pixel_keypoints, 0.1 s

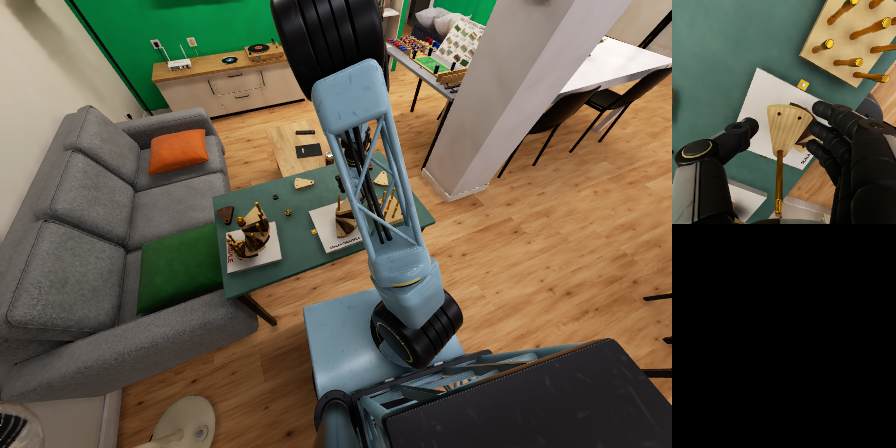R 66 -126 963, 0 57 82, 71 58 -40, 69, tips 0 -47 175, 30 45 178, 0 45 178, -30 45 178. Base. Camera 1639, 0 -56 -83

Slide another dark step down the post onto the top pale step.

R520411540509432541527452532t500488500i500512500m500512500r500512500 B500500500
